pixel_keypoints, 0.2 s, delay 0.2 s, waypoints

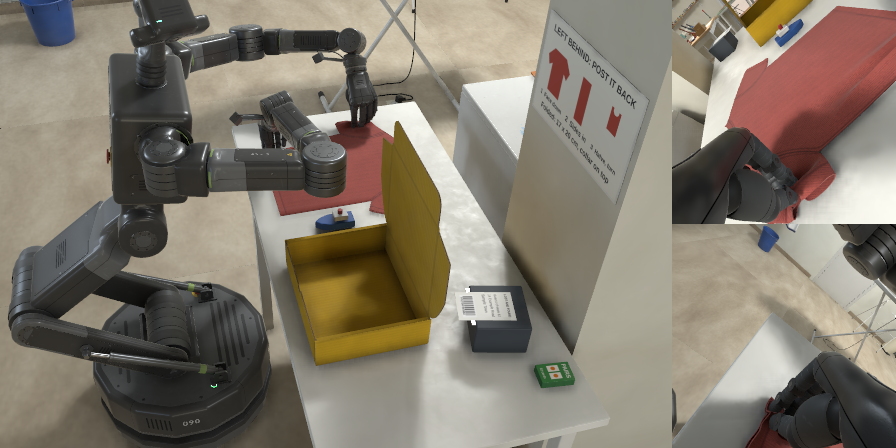R -182 -197 1999, 0 75 66, -25 -64 73, 0, tips 15 38 125, 22 51 126, 3 49 125, -13 47 122, -28 49 109. L 55 -287 2098, 0 75 66, -25 -64 73, 0, tips 14 -40 125, 22 -51 126, 5 -52 125, -12 -47 122, -27 -49 110. Base. Camera 1187, 0 -75 -66

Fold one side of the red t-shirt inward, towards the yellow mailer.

R429326495433387495431381495t505539478i497477489m502490495r500500500l500501500 L520282489518335489520341489t506460477i497524488m500512494r500499500l500500500 B500500500
